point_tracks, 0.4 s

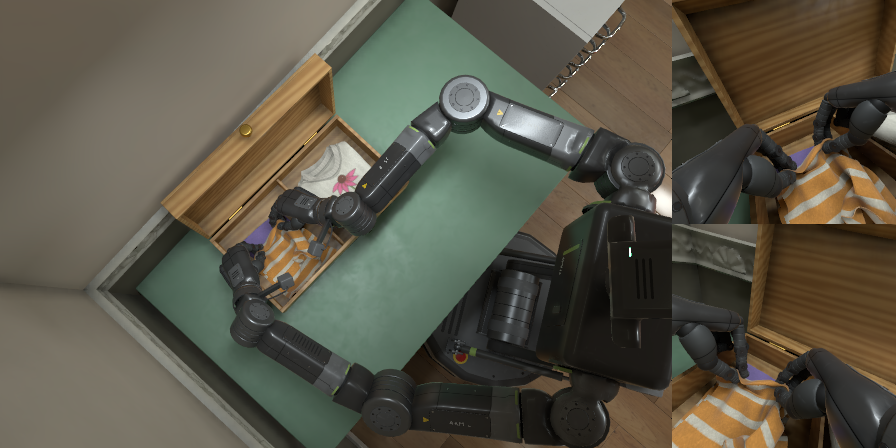R -122 1 1294, -35 38 85, -79 -61 -5, 0, tips 19 47 121, 24 59 126, 5 48 123, -10 43 56, -22 42 51. L -176 60 1285, 22 -23 95, 66 75 3, 0, tips 17 -37 125, 25 -48 125, 8 -47 126, -10 -43 55, -22 -42 50. Base. Camera 2115, 0 -15 -99
0: (296.3, 201.4, 1.192)
1: (284.2, 226.2, 1.295)
2: (277.1, 220.8, 1.294)
3: (0.019, 0.047, 0.121)
4: (0.024, 0.059, 0.126)
5: (0.005, 0.048, 0.123)
6: (-0.010, 0.043, 0.056)
7: (-0.022, 0.042, 0.051)
10: (235.4, 265.6, 1.171)
11: (259.0, 253.1, 1.285)
12: (253.0, 246.3, 1.284)
13: (0.017, -0.037, 0.125)
14: (0.025, -0.048, 0.125)
15: (0.008, -0.047, 0.126)
16: (-0.010, -0.043, 0.055)
17: (-0.022, -0.042, 0.050)
base: (0.000, 0.000, 0.000)

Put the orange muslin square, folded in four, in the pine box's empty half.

0: (288.3, 194.3, 1.199)
1: (276.5, 219.1, 1.302)
2: (269.5, 213.7, 1.301)
3: (0.017, 0.055, 0.118)
4: (0.022, 0.047, 0.122)
5: (0.006, 0.046, 0.122)
7: (-0.021, 0.041, 0.051)
10: (227.3, 257.9, 1.179)
11: (250.6, 245.5, 1.293)
12: (244.7, 238.8, 1.292)
13: (0.017, -0.057, 0.118)
14: (0.021, -0.039, 0.121)
15: (0.005, -0.038, 0.121)
16: (-0.010, -0.042, 0.056)
17: (-0.022, -0.042, 0.051)
